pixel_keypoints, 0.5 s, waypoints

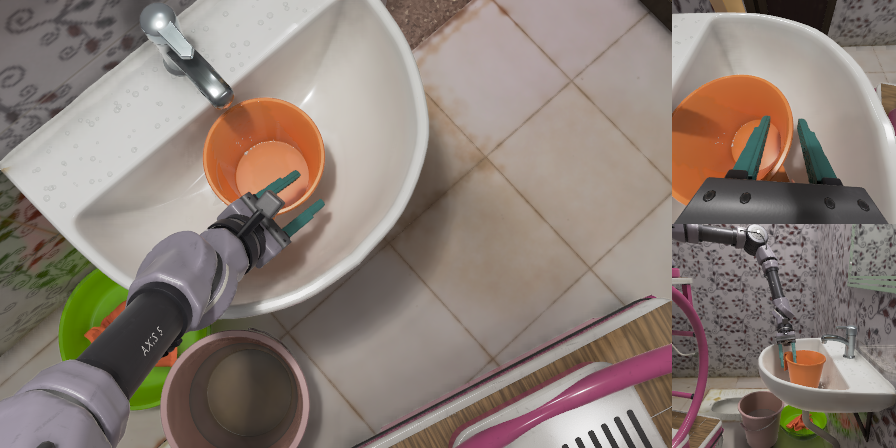R -44 -42 893, 47 -42 77, 64 77 3, 40. Camera 1547, 0 -14 -99

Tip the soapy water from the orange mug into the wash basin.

R397528445427422451476511452
